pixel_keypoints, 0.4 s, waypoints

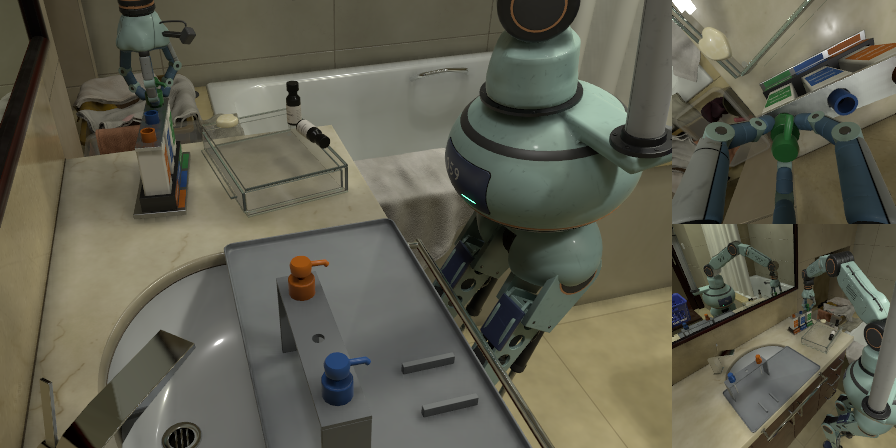R -334 -239 1201, 2 83 56, -74 39 -55, 26, tips 0 -20 146, 20 10 146, -17 11 146. Base. Camera 1413, -1 -82 -57

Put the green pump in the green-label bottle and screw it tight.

R306210501326306489310306513t500512495i485491492m513491493 B500500500
